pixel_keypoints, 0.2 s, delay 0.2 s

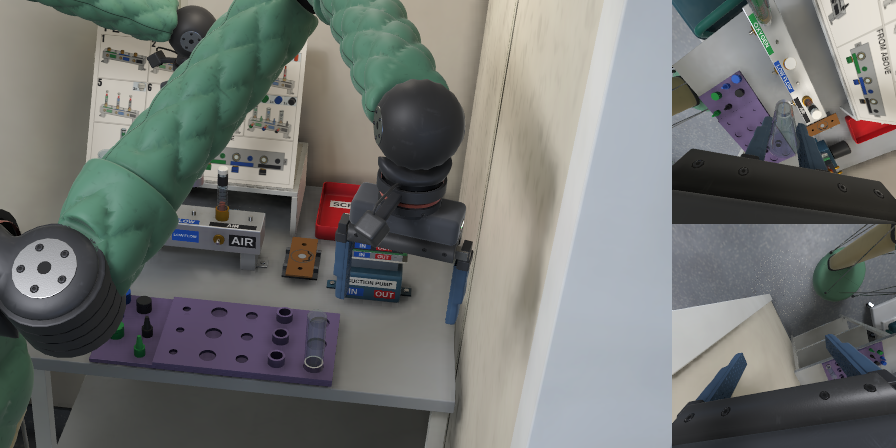R 65 78 1192, -7 84 54, -96 -21 20, 110. L -255 -152 2009, -6 84 54, 73 -33 60, 33. Base. Camera 1272, 7 -84 -54

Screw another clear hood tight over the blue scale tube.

R571465500 L329245514339328514322342513
